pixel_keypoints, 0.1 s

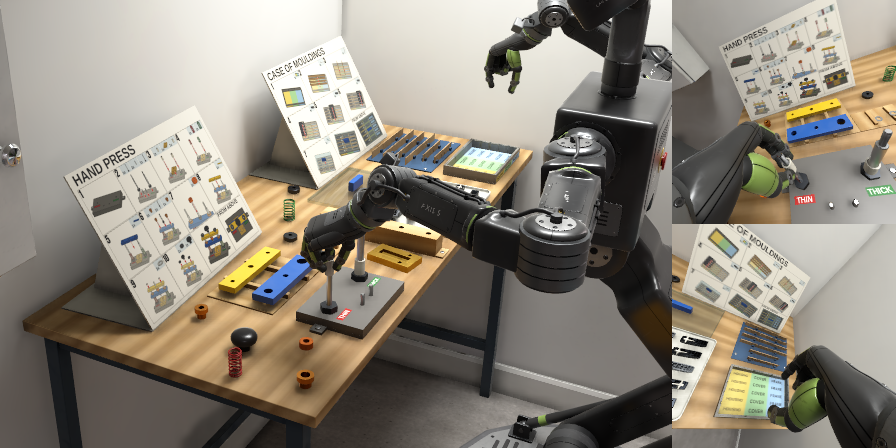R 396 -332 2089, -3 91 42, -69 -32 65, 27, tips 15 18 125, 15 75 126, 7 44 74, -10 40 66, -21 39 60. L -10 67 1502, 0 75 66, 98 12 -15, 9, tips 15 -35 124, 23 -60 125, 6 -58 125, -10 -43 56, -22 -42 51. Base. Camera 828, 2 -90 -43

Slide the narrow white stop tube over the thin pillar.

R669217500672296499654289501t501500500i500500500m499500499r500500499l501500499 L491502509498580508487578508t501493498i499503499m500503498r500500500l500500500 B500500500
